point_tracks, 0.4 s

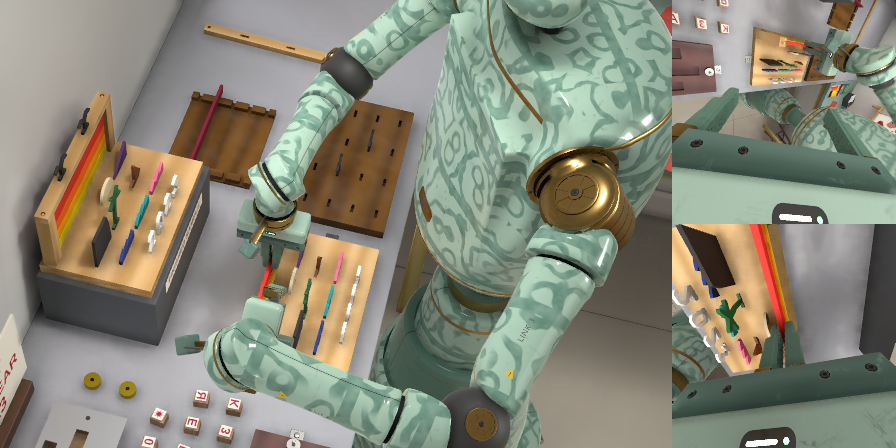R -108 60 1874, -8 60 80, -97 -23 7, 5. L -94 150 1542, 8 -3 100, 24 -97 -5, 110. Base. Camera 1628, 9 -60 -80
0: (273.5, 215.3, 1.779)
1: (277.8, 260.3, 1.874)
2: (263.4, 256.9, 1.875)
10: (252.9, 344.3, 1.422)
11: (277.7, 286.4, 1.539)
12: (255.2, 377.4, 1.545)
base: (0.000, 0.000, 0.000)

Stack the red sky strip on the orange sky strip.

0: (273.8, 218.7, 1.787)
1: (276.5, 263.1, 1.881)
2: (265.0, 260.4, 1.883)
10: (252.9, 344.2, 1.423)
11: (277.8, 286.2, 1.539)
12: (255.3, 377.2, 1.545)
